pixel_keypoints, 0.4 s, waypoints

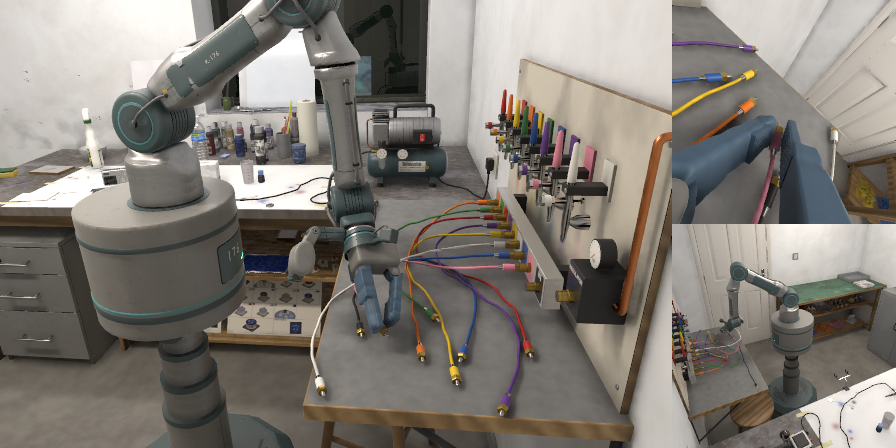R 72 164 815, 16 83 -54, -93 -5 -35, 12. Base. Camera 1363, -4 -92 -38

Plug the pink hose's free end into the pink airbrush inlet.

R535443461579523478568525468 B500500500
